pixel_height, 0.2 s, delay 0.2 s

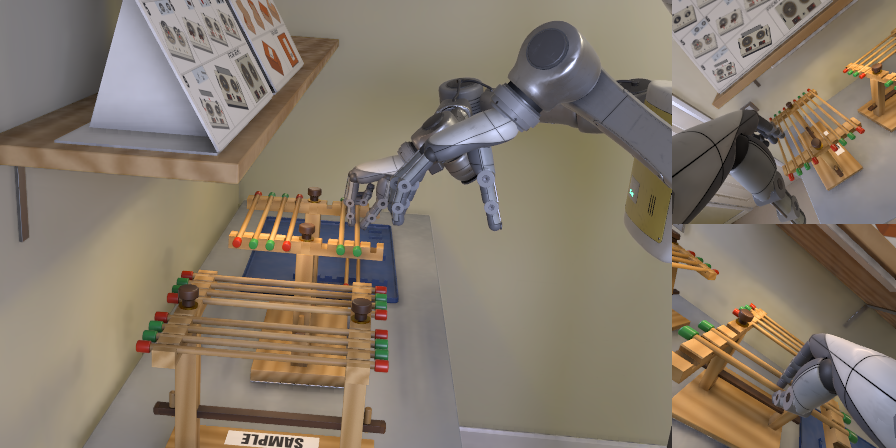R 74 471 1469, -21 98 1, -98 -21 6, 0, tips 16 38 134, 17 60 136, 7 48 72, -11 45 63. L 162 295 964, 0 100 0, 100 0 -7, 104, tips 9 10 133, 25 -112 135, 6 -113 135, -11 -113 131. Base. Camera 755, 2 31 95, 100 -6 0

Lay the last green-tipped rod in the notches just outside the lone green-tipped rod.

R357220284500500500502t500498500i500502500m500500500r500500500 L446214461500500500500 B500500500
